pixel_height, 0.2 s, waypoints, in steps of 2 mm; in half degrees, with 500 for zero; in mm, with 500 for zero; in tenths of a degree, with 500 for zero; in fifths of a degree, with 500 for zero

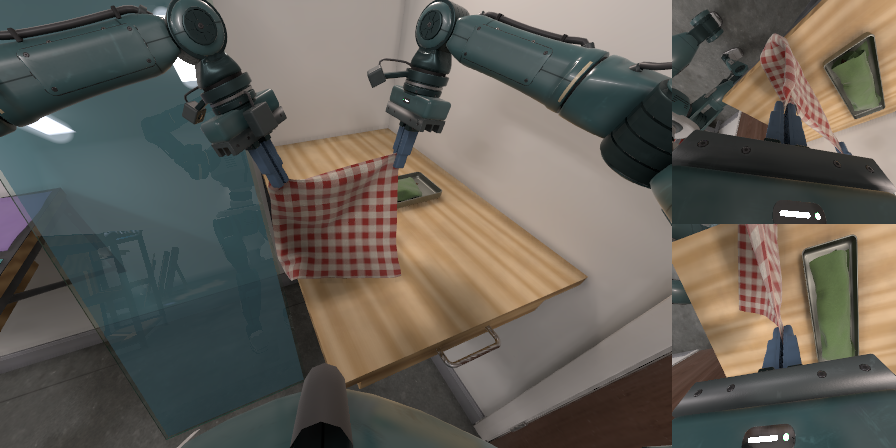R 121 249 462, -18 98 -10, -36 3 93, 2. L -96 235 376, 35 93 -6, 51 -14 85, 3. Base. Head -2 42. Camera 1251, 0 67 74, 100 0 0

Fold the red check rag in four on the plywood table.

R406153512498500499501 L279172517492500497503 B500500501
